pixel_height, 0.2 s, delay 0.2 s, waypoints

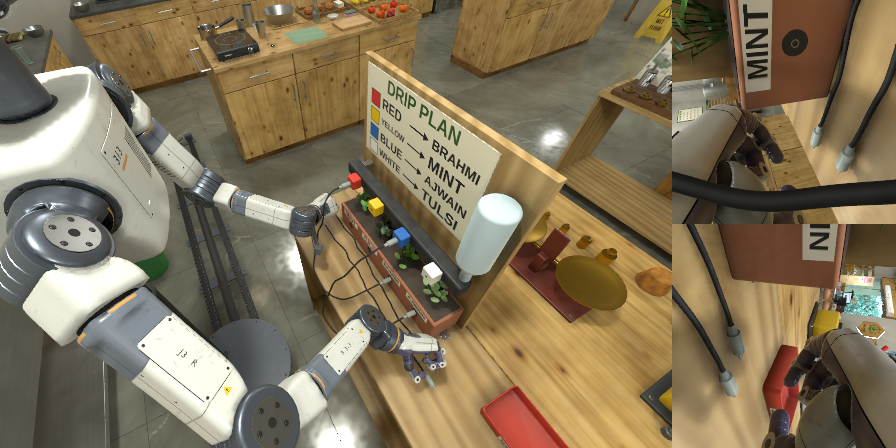R 185 819 197, 37 64 -67, 87 0 49, 12, tips 17 28 106, 18 67 108, 6 44 74, -10 40 66, -21 39 59. L -99 813 741, -34 64 69, -90 -1 -44, 12, tips 18 -28 106, 17 -66 108, 6 -43 74, -10 -40 66, -22 -39 60. Base. Camera 885, -4 77 64, 100 5 0

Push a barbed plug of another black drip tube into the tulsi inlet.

R433375065500505500501t500500500i500500500m500500500r500500499l500500500 L321209063500496499501t500501501i499498500m500499500r500500500l500500499 B500500500
